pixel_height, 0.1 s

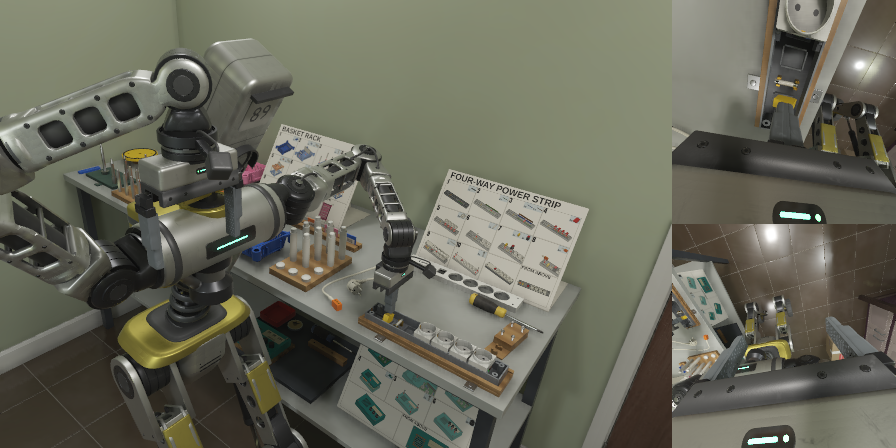R -166 322 569, 0 100 0, -64 0 -77, 110. L 174 731 1007, 0 100 0, -62 0 -78, 0. Base. Camera 793, 2 45 89, 100 -5 0

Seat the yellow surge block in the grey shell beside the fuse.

L389306061500499500501 B500500500
